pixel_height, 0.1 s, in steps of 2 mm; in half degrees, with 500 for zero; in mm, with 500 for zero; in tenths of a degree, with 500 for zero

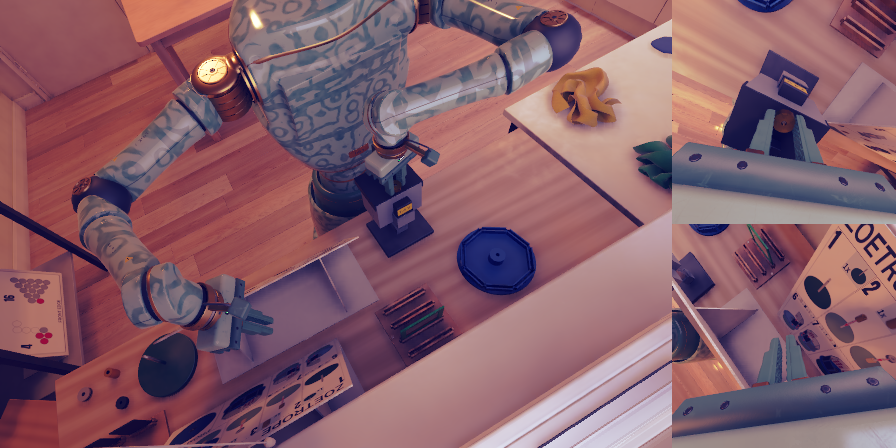R -236 620 172, 41 91 2, 5 0 -100, 8. L 16 681 491, 2 100 -2, -74 0 -67, 25. Base. Camera 1609, -15 85 50, 99 17 0

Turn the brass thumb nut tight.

R264325494500500500501 L395184464501555500475 B500500500
